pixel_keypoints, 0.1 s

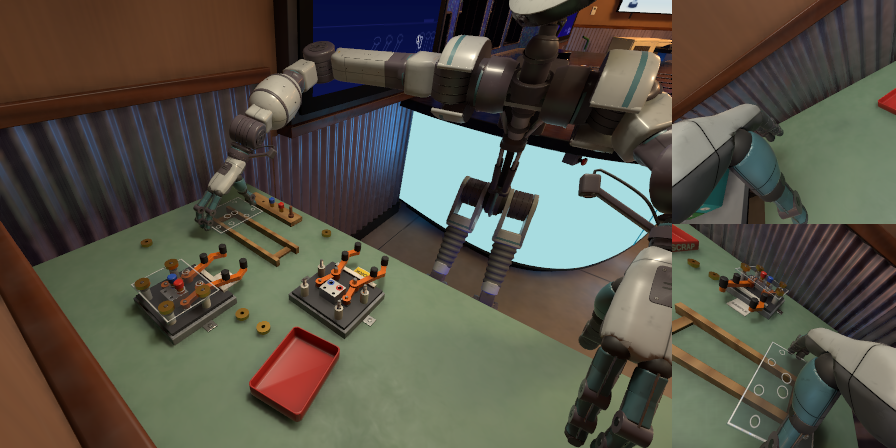R -320 -28 1020, -4 83 56, -61 42 -67, 119, tips 22 -28 144, 30 143 146, 6 144 146. L 296 183 392, -5 83 56, 55 -45 71, 119, tips 21 14 152, 30 -130 154, 6 -130 154. Base. Camera 600, 4 -83 -56

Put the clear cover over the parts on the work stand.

R394426468415467474381498465t499512505i500485505m500493501 L810627500 B500500500
